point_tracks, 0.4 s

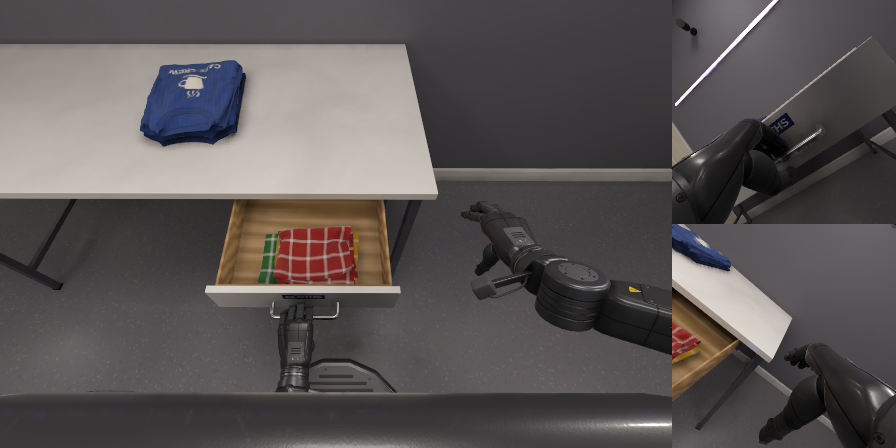R 276 35 616, -3 22 98, -9 -97 21, 96, tips 15 -13 123, 21 105 124, 4 106 126, -12 107 122, -28 105 102. L -70 227 756, 0 -22 98, 0 98 22, 15, tips 16 -33 124, 21 -63 125, 4 -64 125, -12 -64 122, -28 -65 109. Base. Head 0 57. Camera 1470, 0 -54 -84
0: (507.8, 228.3, 0.499)
1: (478.6, 269.5, 0.604)
2: (467.6, 212.3, 0.629)
3: (0.015, -0.013, 0.123)
4: (0.021, 0.105, 0.124)
5: (0.004, 0.106, 0.126)
6: (-0.012, 0.107, 0.122)
7: (-0.028, 0.105, 0.102)
10: (301.0, 345.4, 0.638)
11: (306.6, 322.3, 0.759)
12: (306.3, 309.2, 0.752)
13: (0.016, -0.033, 0.124)
14: (0.021, -0.063, 0.125)
15: (0.004, -0.064, 0.125)
16: (-0.012, -0.064, 0.122)
17: (-0.028, -0.065, 0.109)
base: (0.000, 0.000, 0.000)
head: (0.002, 1.000)

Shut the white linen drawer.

0: (508.0, 228.3, 0.499)
1: (478.6, 269.5, 0.604)
2: (467.6, 212.3, 0.629)
4: (0.021, 0.106, 0.124)
7: (-0.028, 0.105, 0.103)
10: (301.1, 345.4, 0.638)
11: (306.6, 320.9, 0.758)
12: (306.4, 310.7, 0.752)
13: (0.016, -0.037, 0.123)
14: (0.021, -0.061, 0.124)
15: (0.004, -0.062, 0.125)
16: (-0.012, -0.062, 0.122)
17: (-0.028, -0.064, 0.109)
head: (0.001, 0.998)
